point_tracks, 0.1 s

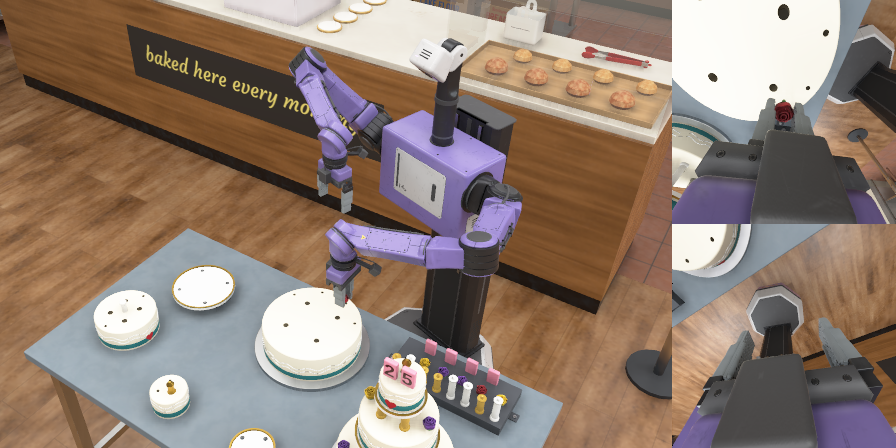R -4 -71 2025, -1 79 62, -63 -48 61, 94. L 20 198 1888, 0 78 62, 55 -52 65, 26. Base. Camera 2202, 1 -79 -62
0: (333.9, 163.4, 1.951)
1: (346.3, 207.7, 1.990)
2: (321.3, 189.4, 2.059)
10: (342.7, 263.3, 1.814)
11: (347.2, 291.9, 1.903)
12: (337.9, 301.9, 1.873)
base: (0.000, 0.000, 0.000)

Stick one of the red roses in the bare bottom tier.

0: (333.9, 163.4, 1.951)
1: (346.4, 207.7, 1.990)
2: (321.4, 189.4, 2.060)
10: (320.4, 254.0, 1.837)
11: (322.7, 285.4, 1.918)
12: (318.5, 289.6, 1.905)
